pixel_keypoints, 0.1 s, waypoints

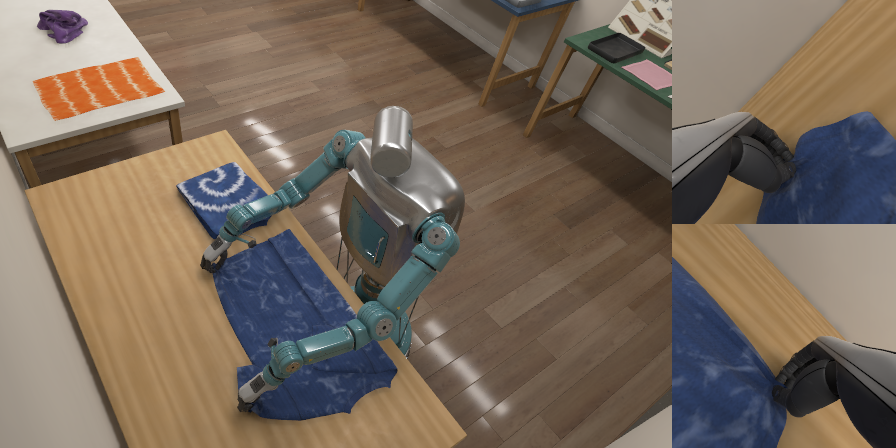R -422 155 1797, -12 66 74, -82 36 -45, 0, tips 16 44 120, 20 59 123, 5 59 122. L -247 521 1501, -12 66 74, 82 -36 45, 0, tips 16 -44 121, 20 -58 123, 4 -58 122. Base. Camera 1504, 12 -66 -75

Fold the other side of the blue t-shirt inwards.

R379531502383562500381564503t503522489i500481493m500492498 L416736502420760502414764502t503477488i500519492m501507497 B500500500
